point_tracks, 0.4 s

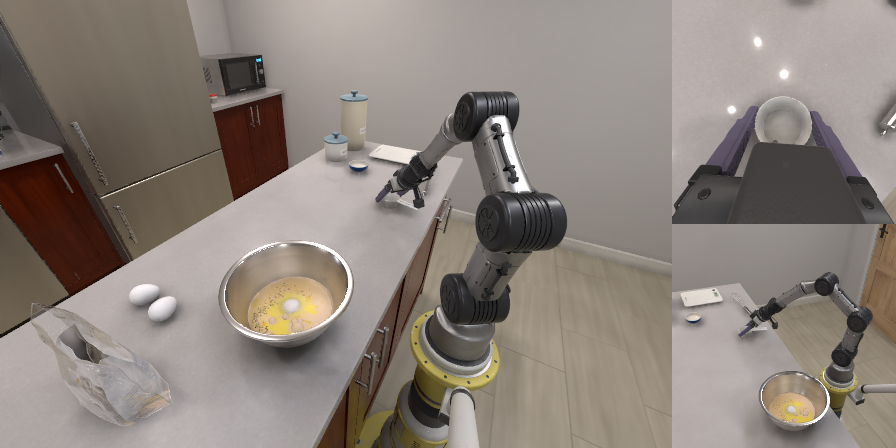R 181 -93 980, -21 27 94, 95 -19 27, 67. Camera 509, 0 -82 -57
0: (402.7, 182.0, 0.867)
1: (376.2, 198.1, 0.968)
2: (398.7, 194.0, 0.991)

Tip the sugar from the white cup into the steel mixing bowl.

0: (402.7, 182.2, 0.868)
1: (374.4, 198.7, 0.967)
2: (400.3, 194.0, 0.994)
